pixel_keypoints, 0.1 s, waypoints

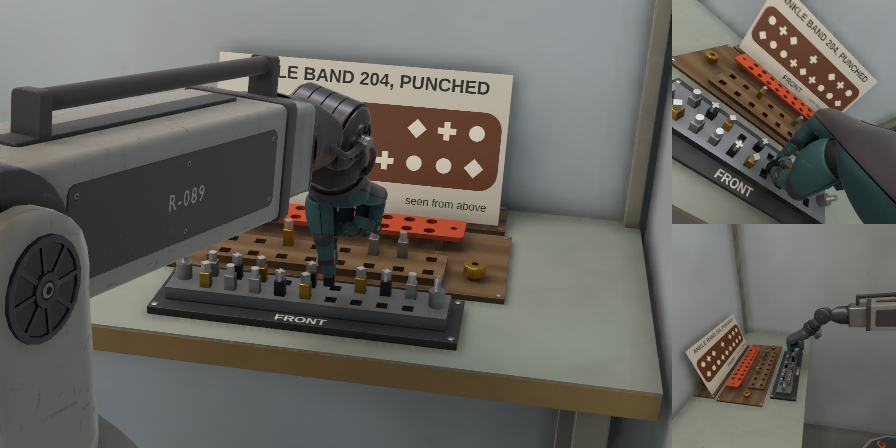R -6 40 1232, -2 90 44, 22 -42 88, 0, tips 15 38 122, 17 60 122, 7 32 70, -8 29 64, -17 31 56. Base. Camera 604, 3 -91 -41

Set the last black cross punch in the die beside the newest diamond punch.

R496416504492571503496559503t502514495i501490497m500500500r500499501l501500501 B500500500
